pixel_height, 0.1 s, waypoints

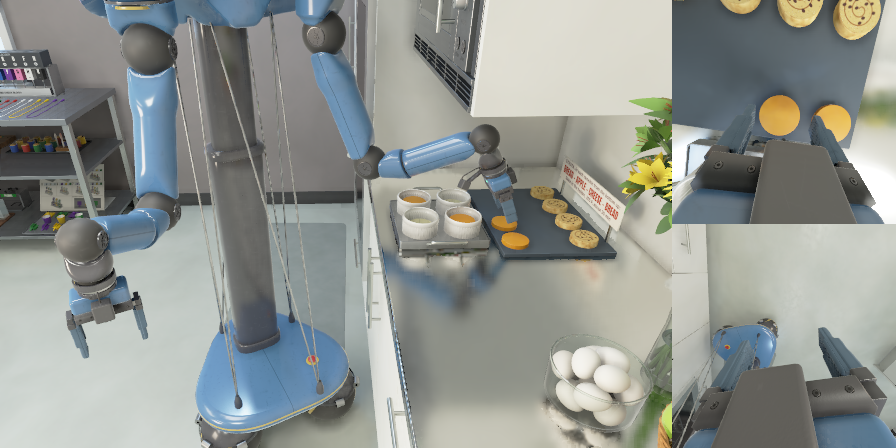R -429 635 670, 0 100 0, -89 0 -46, 94. L 461 617 1140, 40 92 0, 1 0 -100, 78. Base. Camera 680, -1 50 87, 100 1 0

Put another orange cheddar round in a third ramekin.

R114339044 L507209060500500499500 B500500500
